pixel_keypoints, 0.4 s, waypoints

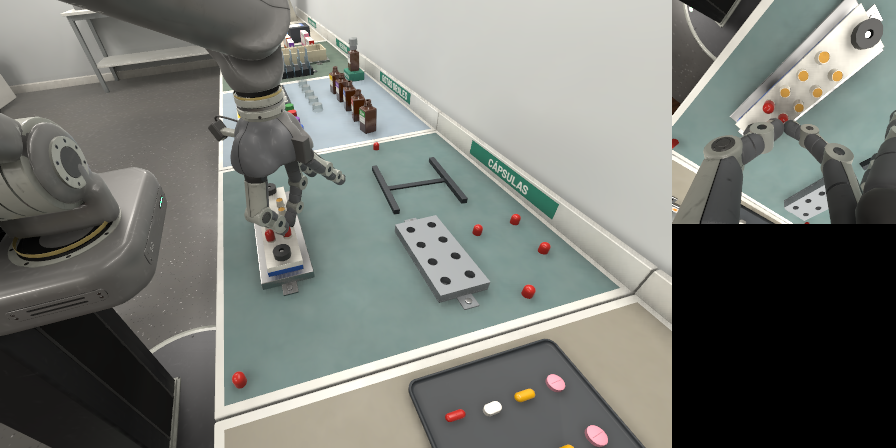R -83 -9 530, 6 76 65, 51 -58 63, 0, tips 0 -12 176, 30 124 157, 0 9 178, -30 124 157. Base. Camera 407, -6 -76 -65

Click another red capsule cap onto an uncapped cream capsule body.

R435402516t500504498i500497503m500492496r500497502 B500500500
